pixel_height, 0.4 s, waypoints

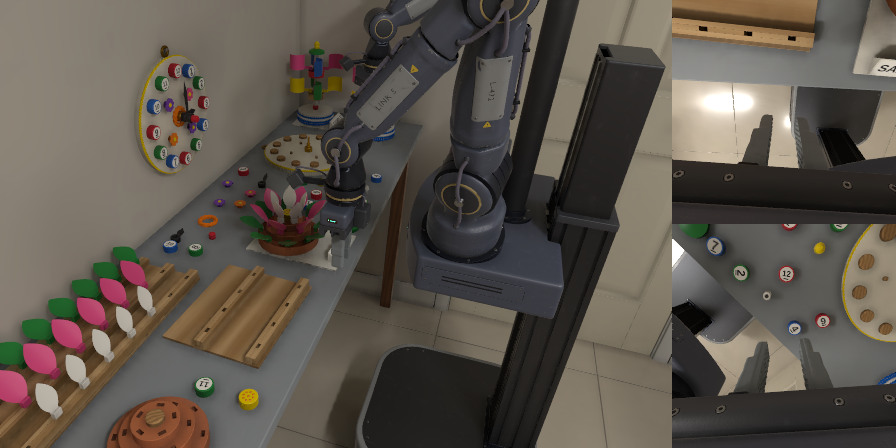R 112 476 1284, 0 100 1, -56 -1 83, 31. L 31 558 786, 0 100 0, 34 0 94, 23. Base. Camera 680, 2 53 85, 100 -4 0

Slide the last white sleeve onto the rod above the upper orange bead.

R368153118499490501500 L340255122 B500500500
